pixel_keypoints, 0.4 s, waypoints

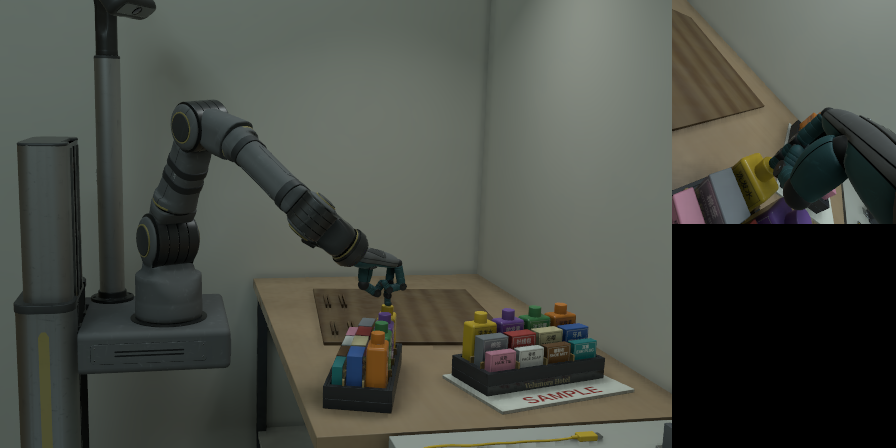R 88 132 1389, 18 93 31, 92 -27 29, 0, tips 18 37 68, 14 40 105, 5 37 62. Base. Camera 470, 2 -99 -16

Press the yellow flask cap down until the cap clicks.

R540513500545613500555608500t500500500i500501501m500500500 B500500500
